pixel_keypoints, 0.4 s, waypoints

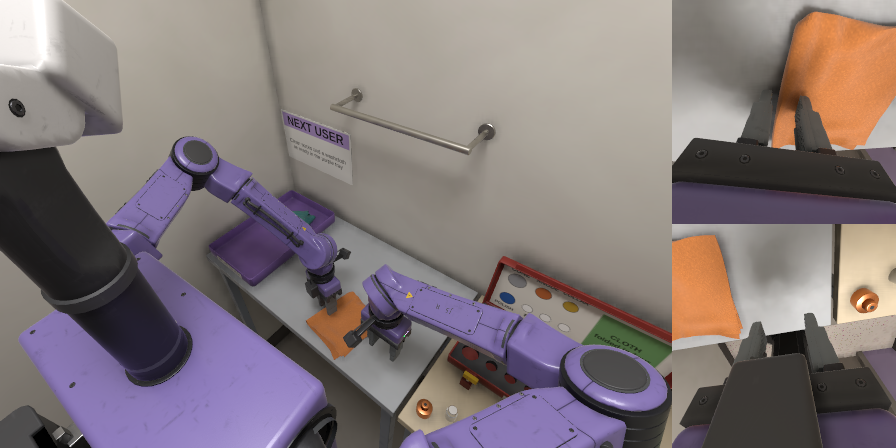R 109 273 779, 7 73 68, 74 42 -52, 46. L -23 224 962, 10 77 63, 59 47 -66, 29. Base. Camera 1638, -7 -73 -68

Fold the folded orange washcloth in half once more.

R549637500535668500559695500 L486583508496631512489619502 B500500500
